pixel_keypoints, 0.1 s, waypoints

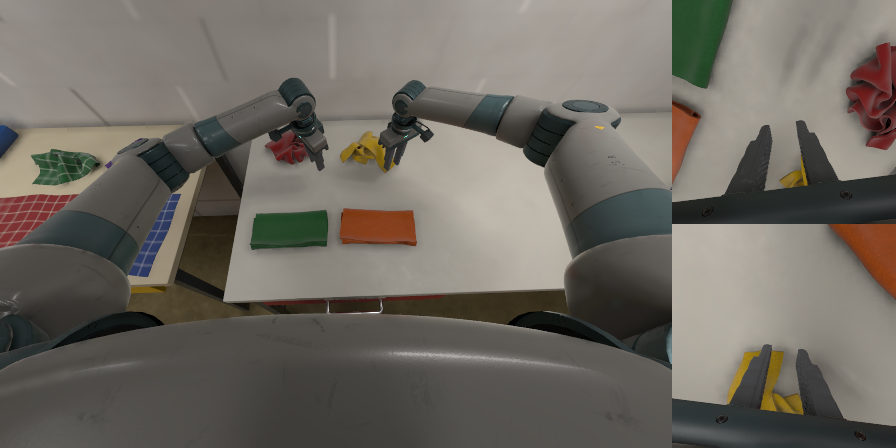R 202 -218 850, 3 41 91, -84 51 -20, 33. L -64 -208 792, 11 32 94, -60 -74 32, 33. Base. Head 0 62. Camera 1547, 0 -47 -89

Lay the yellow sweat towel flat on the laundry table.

R558364543558398537545407535 L468360522472389519483406513 B500500500 E499498
